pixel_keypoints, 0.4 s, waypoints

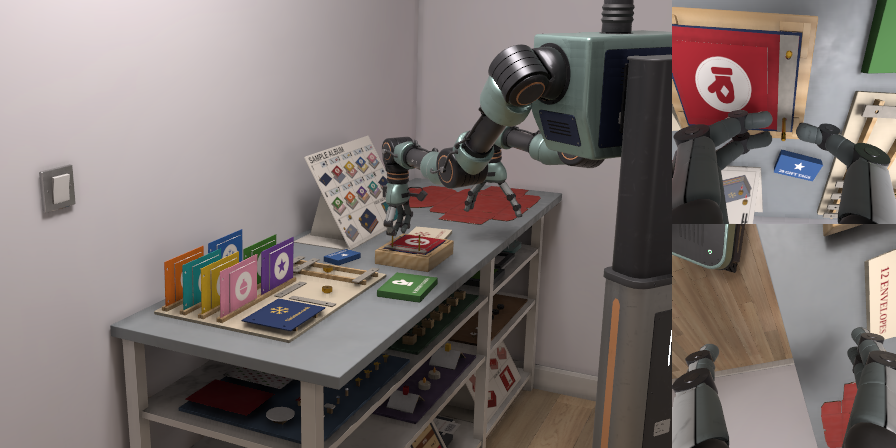R 454 -40 2510, 9 94 32, -77 -13 62, 126, tips 0 -82 142, 12 80 144, -12 80 143. L 167 28 2383, 0 96 28, -47 24 -85, 23, tips 0 21 129, 12 -19 131, -12 -19 131. Base. Camera 741, 0 -96 -26

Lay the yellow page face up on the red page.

R653418500t500500500i500500500m500500500 L548434485545503483548496488t500500500i500500500m500500500 B500500500
